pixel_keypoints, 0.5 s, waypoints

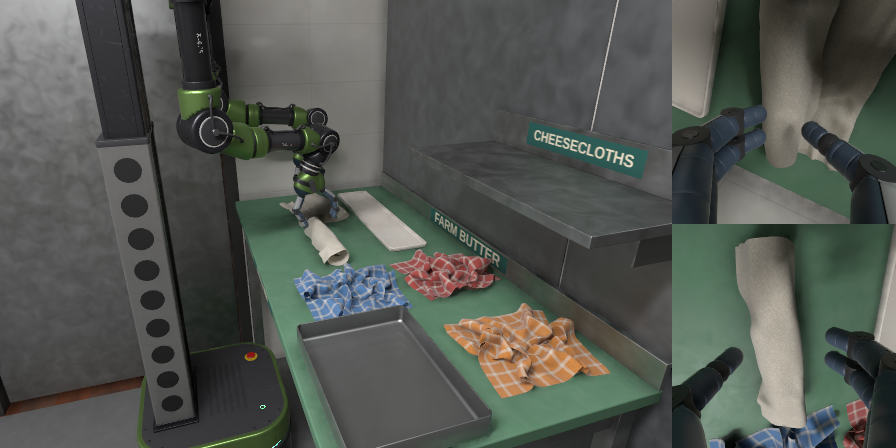R -50 -19 1356, 24 85 46, 91 -36 19, 72, tips 0 -45 145, 12 44 146, -12 44 147. L -88 -139 1637, 18 86 48, -81 41 -42, 30, tips 0 24 145, 12 -23 147, -12 -23 147. Base. Camera 1393, -1 -92 -39

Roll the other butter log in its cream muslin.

R476439483470504481501487483t500495500i500504500m500504500 L473393501473445499486436502t500501500i500501500m500500500 B500500500
